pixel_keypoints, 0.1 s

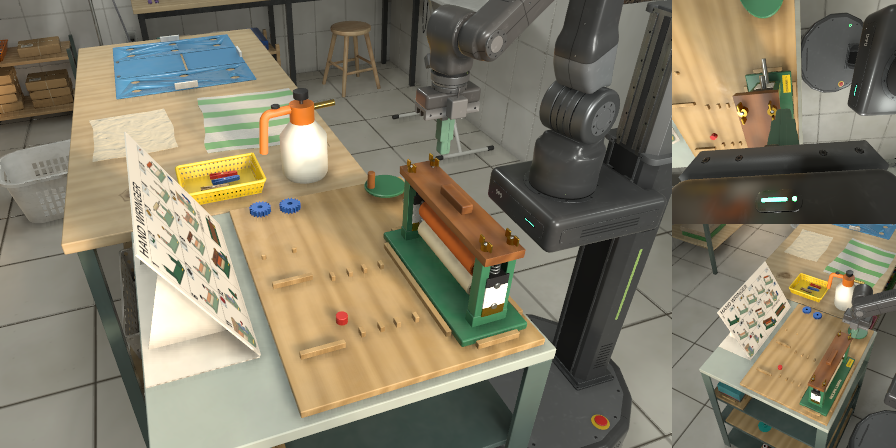R 209 -150 1103, 2 82 57, 94 -21 26, 0. Base. Camera 741, -2 -82 -57

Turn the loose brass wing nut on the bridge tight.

R611302505 B500500500
